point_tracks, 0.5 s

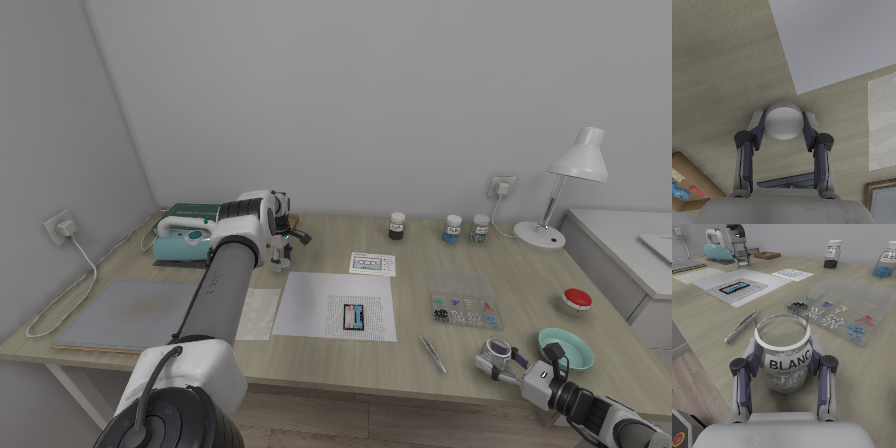R 351 299 706, -59 -22 78, 80 -33 51, 55. L -174 126 1011, -1 84 54, -43 49 -76, 48. Camera 672, 0 -84 -55
0: (547.6, 386.8, 0.613)
1: (479.4, 362.8, 0.687)
2: (497.2, 345.1, 0.725)
10: (278.5, 231.3, 0.946)
11: (276.0, 267.8, 0.985)
12: (287.5, 255.7, 1.037)

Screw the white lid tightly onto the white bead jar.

0: (547.5, 386.8, 0.613)
1: (480.1, 362.0, 0.689)
2: (496.5, 345.7, 0.724)
10: (286.2, 220.2, 0.897)
11: (284.1, 258.1, 0.940)
12: (294.2, 247.6, 0.984)
